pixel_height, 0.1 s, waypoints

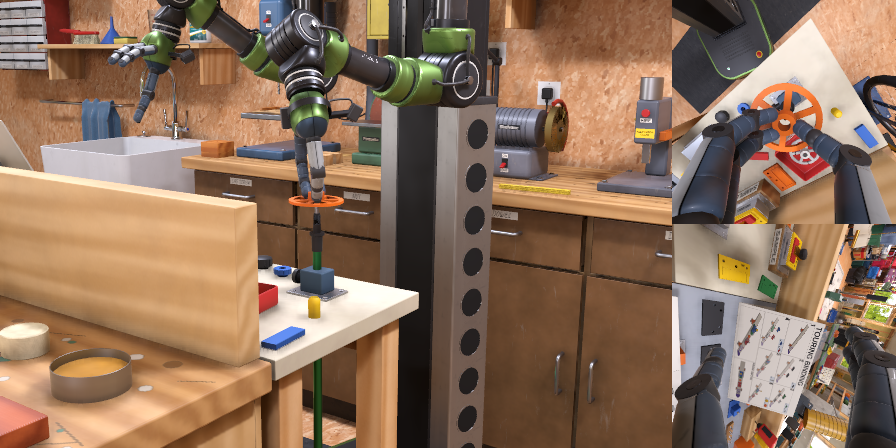R -407 72 1605, -36 61 -70, -6 -77 -64, 126, tips 0 -75 146, 12 74 147, -12 74 147. L -33 212 1234, 7 99 10, 19 9 -98, 14, tips 0 18 144, 12 -15 146, -12 -11 145. Base. Camera 380, 0 21 98, 100 0 0

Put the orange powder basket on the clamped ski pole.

R129087308500500500500i500500500m500500500 L314195158500500500487t500474487i500523489m500521489 B500500500
